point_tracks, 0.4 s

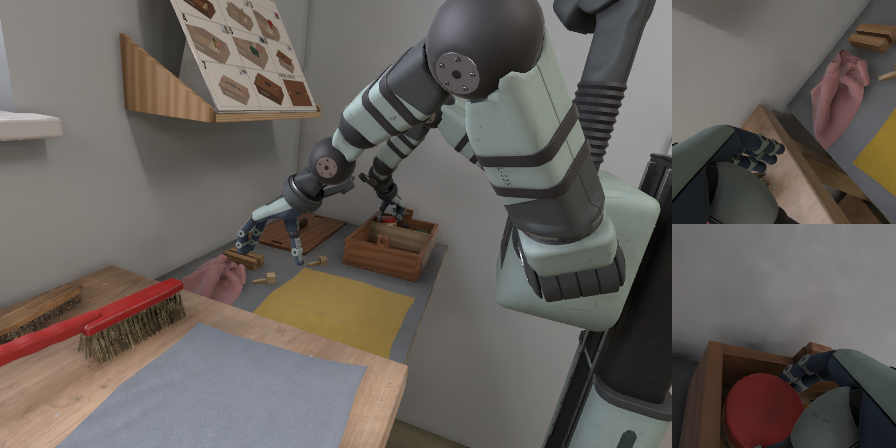R 174 -16 1279, -20 83 52, 87 -10 49, 58, tips 12 4 105, 20 74 105, 5 73 105, -8 34 48. L -107 50 662, -10 94 32, 92 21 -33, 81, tips 13 10 103, 18 -89 104, 3 -89 105, -11 -90 102. Base. Camera 1259, 10 -94 -32
0: (397.6, 186.4, 1.216)
1: (377.8, 219.2, 1.260)
2: (396.6, 217.1, 1.297)
3: (0.012, 0.004, 0.105)
4: (0.020, 0.074, 0.105)
5: (0.005, 0.073, 0.105)
6: (-0.008, 0.034, 0.048)
10: (276.1, 184.0, 0.623)
11: (298.5, 259.0, 0.645)
12: (247.9, 245.2, 0.678)
13: (0.013, 0.010, 0.103)
14: (0.018, -0.089, 0.104)
15: (0.003, -0.089, 0.105)
16: (-0.011, -0.090, 0.102)
base: (0.000, 0.000, 0.000)

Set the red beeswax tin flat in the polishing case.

0: (402.4, 188.9, 1.204)
1: (380.7, 218.6, 1.260)
2: (395.9, 217.4, 1.291)
3: (0.014, 0.031, 0.102)
4: (0.019, 0.060, 0.104)
5: (0.005, 0.062, 0.104)
6: (-0.009, 0.035, 0.047)
10: (275.9, 184.0, 0.623)
11: (298.4, 259.0, 0.645)
12: (247.8, 245.2, 0.679)
